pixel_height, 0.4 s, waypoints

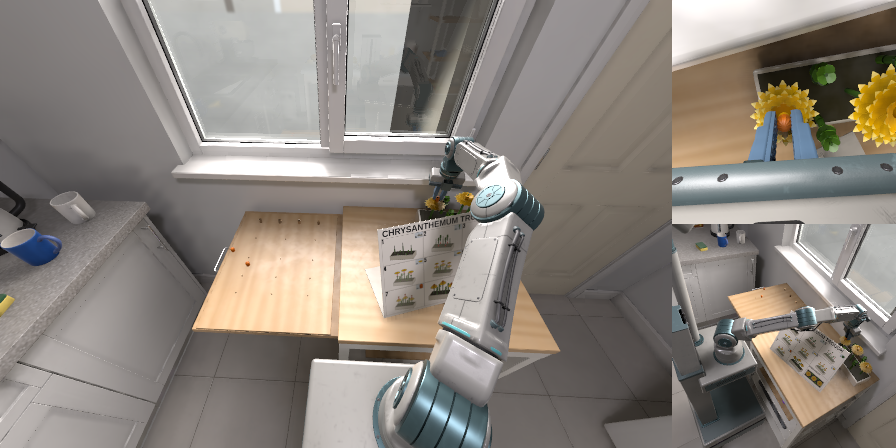R 399 595 732, 4 99 15, 98 0 -22, 14. Base. Head 3 46. Camera 769, 0 72 70, 100 0 0

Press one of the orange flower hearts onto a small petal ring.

R437195173500500500486 B500500500 E501500
